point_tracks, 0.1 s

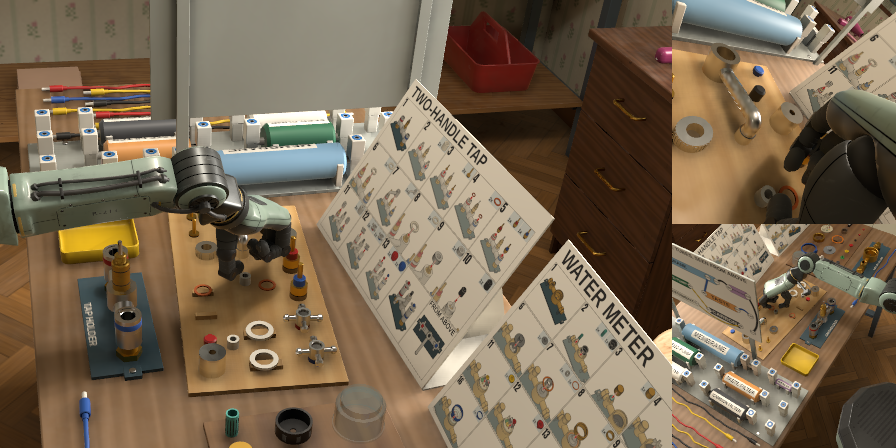R -132 65 1498, -5 81 59, 60 -45 66, 14, tips 22 33 129, 23 80 131, 8 52 90, -13 48 80. Base. Camera 929, 9 -83 -55
0: (248.5, 201.5, 1.428)
1: (241.1, 271.0, 1.487)
2: (255.8, 260.5, 1.510)
3: (0.022, 0.033, 0.129)
4: (0.023, 0.080, 0.131)
5: (0.008, 0.052, 0.090)
6: (-0.013, 0.048, 0.080)
base: (0.000, 0.000, 0.000)

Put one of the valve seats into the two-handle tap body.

0: (248.0, 201.3, 1.427)
1: (240.6, 270.8, 1.487)
2: (255.4, 260.2, 1.509)
4: (0.023, 0.079, 0.131)
6: (-0.014, 0.048, 0.080)
